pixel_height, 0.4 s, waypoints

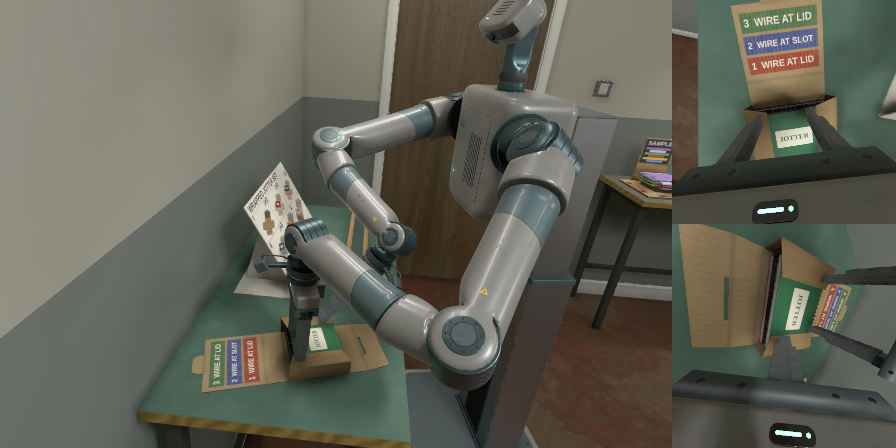R 2 616 809, -61 79 -8, -76 -61 -24, 0. L -55 614 721, -7 100 5, -24 -7 97, 82. Base. Camera 670, 2 42 91, 100 -5 0

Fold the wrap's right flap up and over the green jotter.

R323317050500500499500 L295336053500500500516 B499499500
